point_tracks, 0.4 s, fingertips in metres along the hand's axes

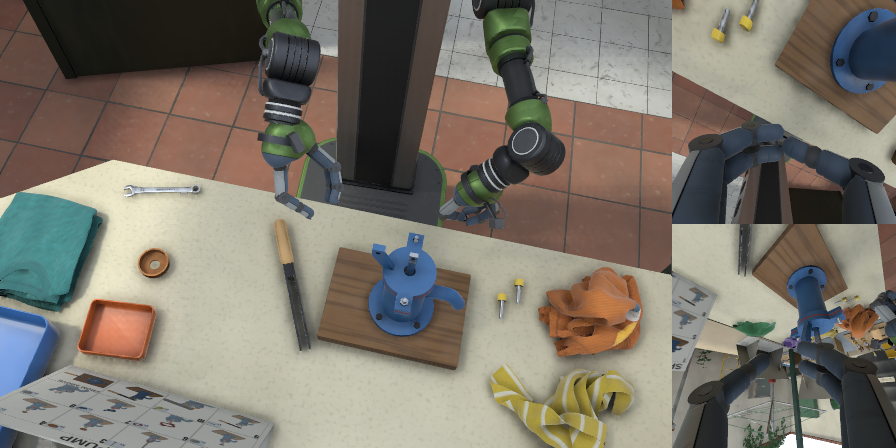R -29 -36 1090, 43 82 37, 79 -54 29, 30, tips 0 -24 146, 12 23 147, -12 23 146. L 249 -9 1290, -10 47 88, -97 17 -20, 0, tips 0 7 128, 12 -9 132, -12 -8 131. Camera 1277, 1 -46 -89
0: (284.8, 138.3, 1.045)
1: (305.6, 209.2, 1.083)
2: (329.5, 193.3, 1.097)
3 thumb: (0.000, -0.024, 0.146)
4 index: (0.012, 0.023, 0.147)
5 middle: (-0.012, 0.023, 0.146)
10: (479.1, 186.7, 1.184)
11: (456.8, 219.1, 1.288)
12: (466.2, 217.4, 1.292)
13 thumb: (0.000, 0.007, 0.128)
14 index: (0.012, -0.009, 0.132)
15 middle: (-0.012, -0.008, 0.131)

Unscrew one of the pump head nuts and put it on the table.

0: (285.0, 138.1, 1.045)
1: (305.7, 209.0, 1.083)
2: (329.7, 193.1, 1.097)
10: (466.9, 215.4, 1.285)
11: (447.3, 243.6, 1.388)
12: (456.1, 241.9, 1.392)
13 thumb: (0.000, 0.001, 0.123)
14 index: (0.012, -0.002, 0.128)
15 middle: (-0.012, -0.003, 0.128)
